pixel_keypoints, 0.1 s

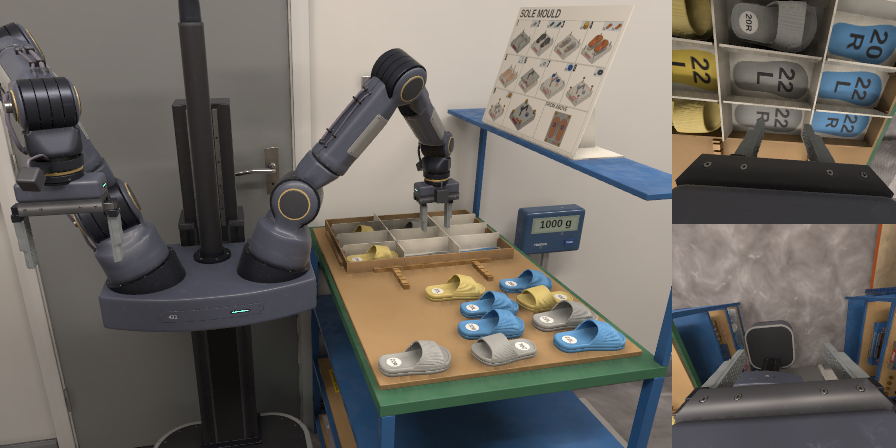R -388 47 808, 0 93 36, -98 7 -17, 110. L 271 2 1473, 5 93 37, 97 -13 19, 55. Base. Camera 642, 0 -93 -36

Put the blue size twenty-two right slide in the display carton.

R226430500286541500194551500 L608447464620509465593514465 B500500500
